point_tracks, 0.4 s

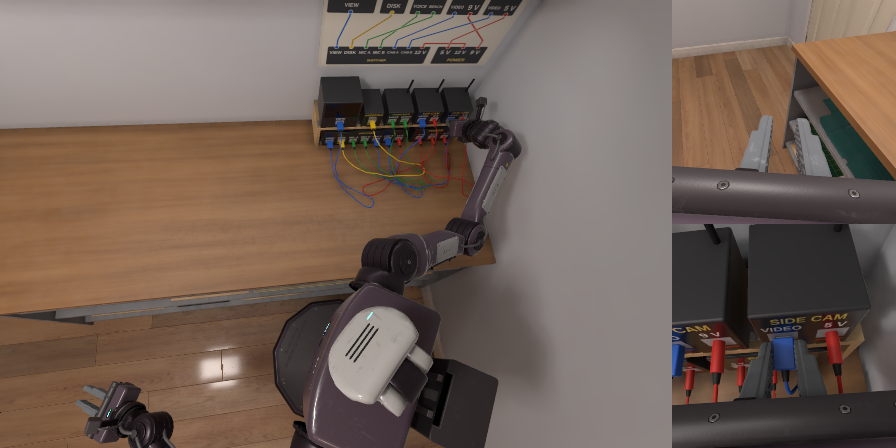R 408 -354 1234, -18 -43 88, 98 -8 16, 19. L -574 397 815, -91 -16 38, 30 -89 34, 21. Base. Camera 1149, 12 -32 -94
0: (469.5, 128.4, 1.128)
1: (446.7, 121.8, 1.231)
2: (457.0, 121.5, 1.237)
10: (121.4, 414.3, 0.769)
11: (90.7, 386.1, 0.822)
12: (81.2, 404.8, 0.808)
base: (0.000, 0.000, 0.000)

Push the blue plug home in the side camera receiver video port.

0: (470.1, 124.5, 1.123)
1: (449.3, 120.7, 1.231)
2: (454.6, 120.6, 1.234)
10: (121.5, 414.2, 0.769)
11: (90.7, 386.1, 0.822)
12: (81.2, 404.7, 0.808)
